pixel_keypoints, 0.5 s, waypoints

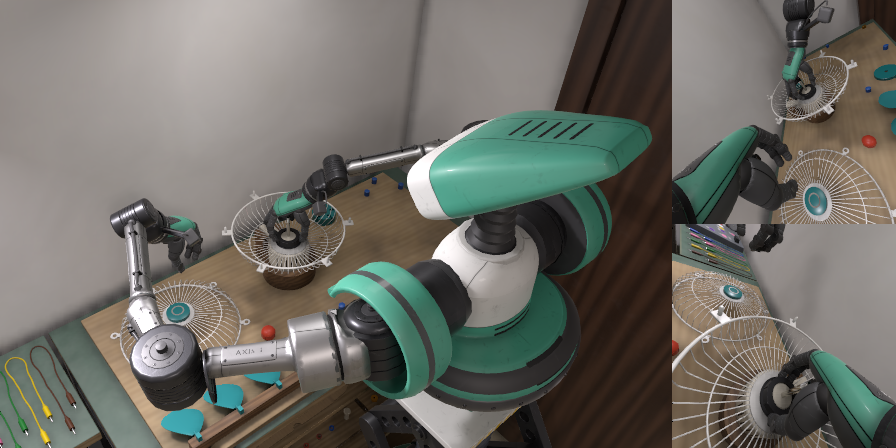R -115 29 1493, -4 75 66, -99 -12 8, 49, tips 14 15 124, 24 78 126, 6 80 126, -10 41 62, -21 40 56. L -314 76 1287, -4 75 66, -35 61 -71, 26, tips 15 -26 124, 24 -67 125, 6 -67 125, -10 -40 66, -21 -39 59. Base. Camera 1159, 4 -74 -67

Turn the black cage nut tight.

R451459501457526491448506511t502517497i499490499m500488497r500501496l500500497 L343488500344564498357540502t500500500m500500500r500500500l500500499 B500501500
